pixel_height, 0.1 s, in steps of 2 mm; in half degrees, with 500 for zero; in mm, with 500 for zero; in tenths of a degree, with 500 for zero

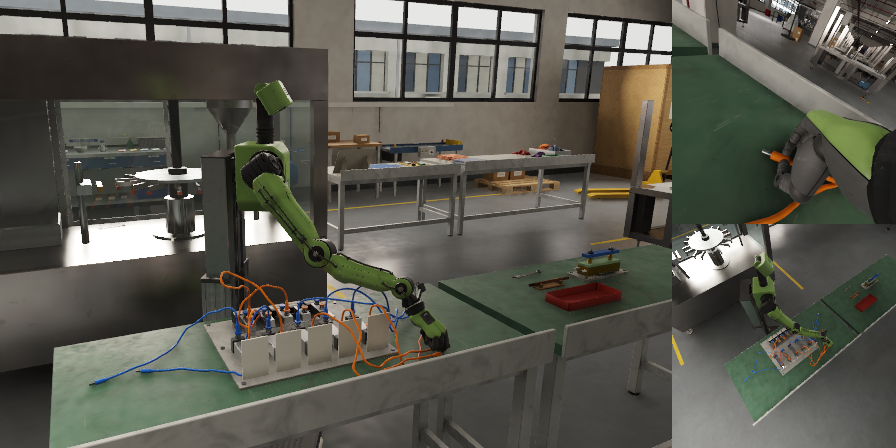R 319 780 1523, 14 98 14, 65 2 -76, 0, tips 18 36 106, 18 56 108, 7 43 67, -10 41 59. Base. Camera 1629, 0 24 97, 100 -1 0

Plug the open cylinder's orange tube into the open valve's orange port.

R435350425500500500500t501512492i503486491m500500498r500500498 B500500500
